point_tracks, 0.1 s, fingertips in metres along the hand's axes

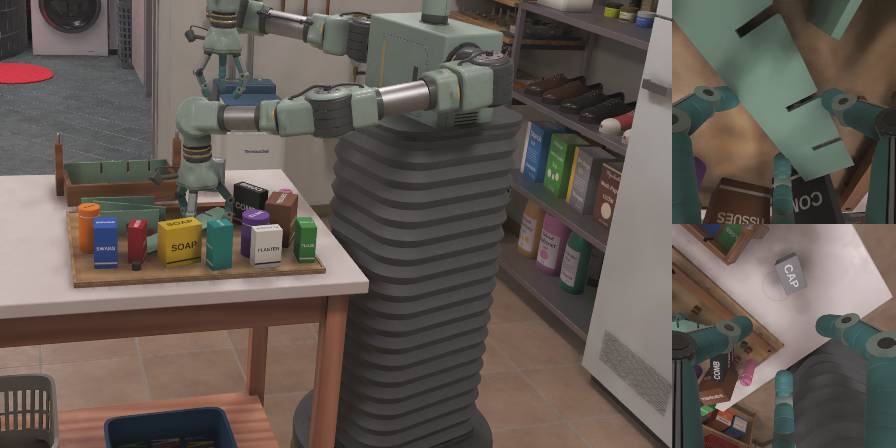R -270 -316 2114, -8 93 37, 82 -15 56, 61, tips 0 -38 146, 34 19 147, -34 19 147. L -290 -4 1934, -2 89 45, -77 -30 56, 77, tips 0 43 147, 41 -25 147, -41 -25 147. Base. Camera 1648, 8 -93 -37
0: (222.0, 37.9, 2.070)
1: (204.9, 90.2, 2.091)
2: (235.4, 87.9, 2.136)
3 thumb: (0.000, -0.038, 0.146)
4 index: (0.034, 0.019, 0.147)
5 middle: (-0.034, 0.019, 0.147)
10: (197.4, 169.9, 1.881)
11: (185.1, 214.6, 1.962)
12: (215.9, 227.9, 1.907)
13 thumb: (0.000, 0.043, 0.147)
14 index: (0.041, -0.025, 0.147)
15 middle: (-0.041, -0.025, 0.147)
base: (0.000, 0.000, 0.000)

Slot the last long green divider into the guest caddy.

4 index: (0.034, 0.020, 0.147)
5 middle: (-0.034, 0.020, 0.147)
10: (197.7, 162.0, 1.875)
11: (187.6, 208.1, 1.951)
12: (213.7, 219.2, 1.905)
13 thumb: (0.000, 0.028, 0.144)
14 index: (0.036, -0.015, 0.146)
15 middle: (-0.035, -0.015, 0.146)
